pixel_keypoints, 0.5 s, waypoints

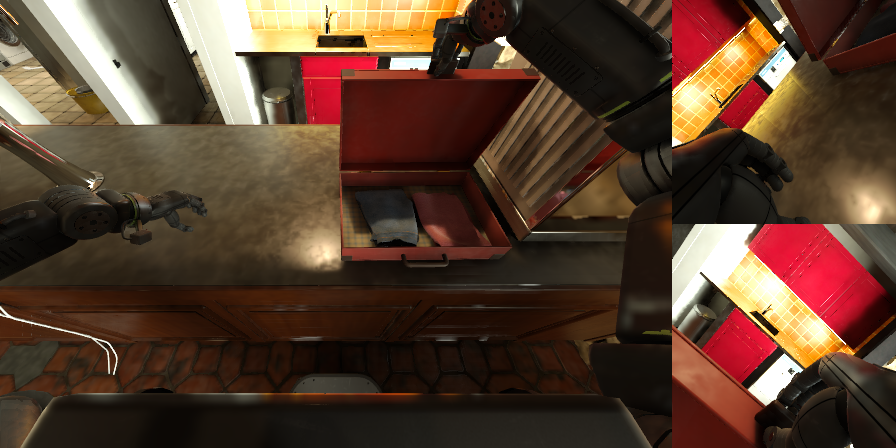R 220 -342 487, 0 29 96, 0 -96 29, 10, tips 13 29 104, 18 52 106, 3 52 105, -10 52 102, -23 54 92. L -341 -9 544, 7 48 87, -41 81 -41, 32, tips 13 -17 105, 17 -62 105, 3 -62 105, -10 -62 102, -23 -64 92. Base. Head 0 52. Camera 556, 0 -61 -79

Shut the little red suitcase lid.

R634161482602275485600255489t500497501i500500500m500500500r500500500l500500500 L319450485351506491365483486t500501500i500500500m500499500l500500500 B500500500
